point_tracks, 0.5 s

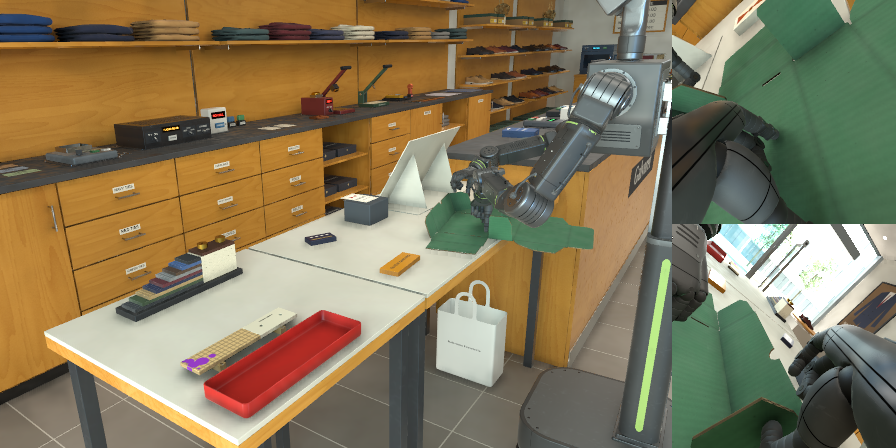R 434 -102 1898, -37 93 1, -72 -28 -63, 28, tips 13 11 91, 13 67 92, 5 37 62, -8 34 56, -18 33 50. L 490 4 1777, 2 96 28, -17 28 -94, 59, tips 13 8 103, 13 -91 103, 5 -37 62, -8 -34 56, -18 -33 50. Base. Camera 1372, -3 -95 -31
0: (470.6, 162.5, 1.896)
1: (461.9, 196.3, 1.913)
2: (454.0, 192.1, 1.883)
3: (0.013, 0.011, 0.091)
4: (0.013, 0.067, 0.092)
5: (0.005, 0.037, 0.062)
6: (-0.008, 0.034, 0.056)
7: (-0.018, 0.033, 0.050)
10: (485.7, 188.8, 1.743)
11: (484.7, 227.8, 1.740)
12: (482.5, 220.9, 1.814)
13: (0.013, 0.008, 0.103)
14: (0.013, -0.091, 0.103)
15: (0.005, -0.037, 0.062)
16: (-0.008, -0.034, 0.056)
17: (-0.018, -0.033, 0.050)
base: (0.000, 0.000, 0.000)

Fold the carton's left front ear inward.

0: (456.8, 168.2, 1.875)
1: (448.4, 202.4, 1.891)
2: (440.4, 198.3, 1.860)
7: (-0.018, 0.033, 0.051)
10: (485.3, 192.9, 1.747)
11: (484.5, 231.9, 1.742)
12: (482.2, 225.0, 1.818)
13: (0.016, 0.007, 0.103)
14: (0.013, -0.096, 0.100)
15: (0.005, -0.036, 0.062)
